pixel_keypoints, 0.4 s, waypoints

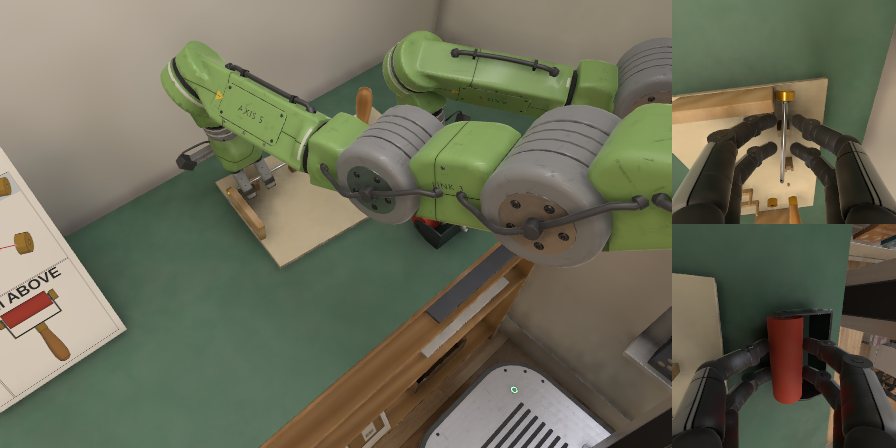R 174 -30 888, 24 78 58, 61 35 -71, 31, tips 18 -21 145, 18 26 147, -18 27 147, -18 -21 145. L -142 -80 906, 15 44 89, -48 -75 45, 14, tips 19 15 147, 18 -15 147, -18 -15 147, -18 15 146. Base. Camera 712, 1 -60 -80

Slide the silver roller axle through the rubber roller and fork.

R591380500592467494609477505t500518492i500471489m499470489r499528487 L396370500416424496421436503t500490500i500508500m500508500r500492500 B499500500
